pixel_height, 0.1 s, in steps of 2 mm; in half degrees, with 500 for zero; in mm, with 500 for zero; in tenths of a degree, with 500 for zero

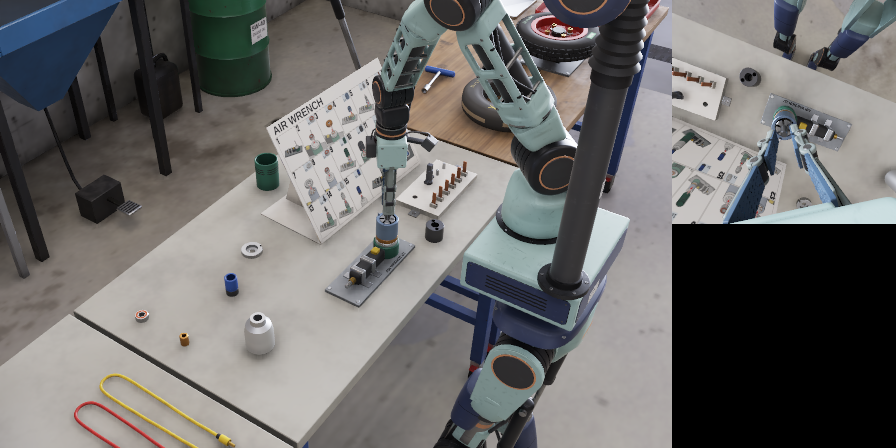R 104 1056 1379, 0 100 2, 3 2 -100, 23. Base. Camera 2029, -1 63 78, 100 1 0

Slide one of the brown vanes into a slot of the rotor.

R391193492500493500500 B500500500
